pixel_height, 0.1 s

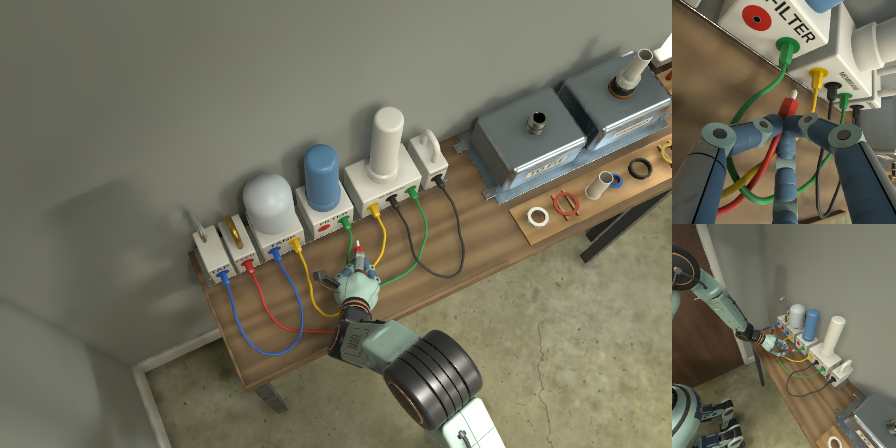R 45 1324 430, 8 56 82, 89 -41 19, 2, tips 0 -9 146, 6 3 144, -9 7 147. Base. Camera 1414, 0 93 36, 100 1 0

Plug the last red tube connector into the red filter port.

R353260089503482500498t500504499i496498498m507494496 B500500500
